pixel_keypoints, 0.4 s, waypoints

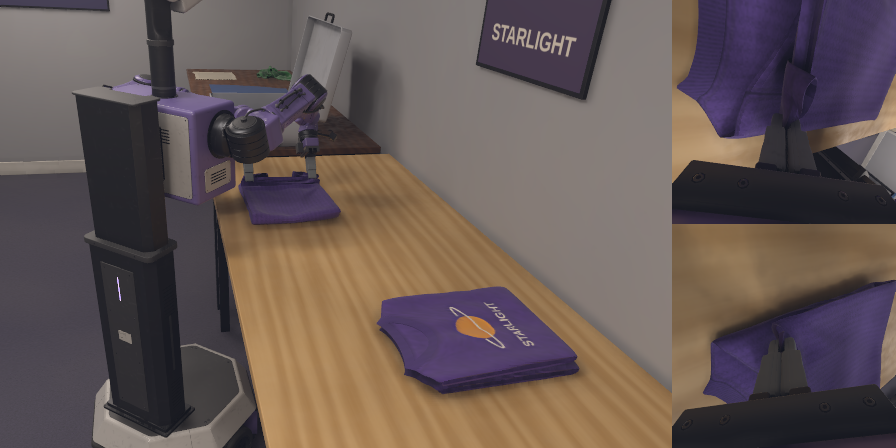R -85 -170 1867, 9 99 -7, 27 -9 -96, 5. L -293 -154 1807, 9 99 -7, 27 -9 -96, 7. Base. Camera 1494, 6 -90 -42

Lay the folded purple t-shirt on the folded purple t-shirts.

R471379509474429505475428511 L409383510412432511412435505
